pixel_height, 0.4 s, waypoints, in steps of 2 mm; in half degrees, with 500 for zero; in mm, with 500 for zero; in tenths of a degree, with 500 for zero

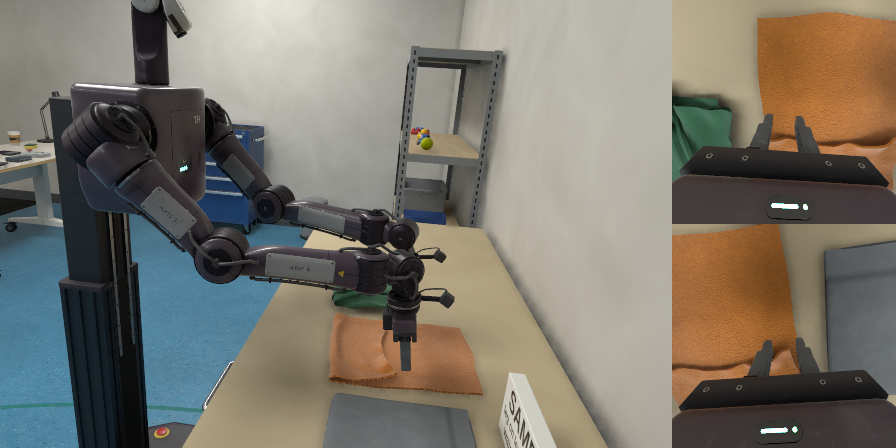R 184 558 858, 13 99 -2, -14 0 -99, 33. L 219 553 1073, 15 99 -2, -14 0 -99, 31. Base. Camera 1417, 2 29 96, 100 -6 0

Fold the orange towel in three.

R412351440498500487500 L410304441499500489500 B500500500
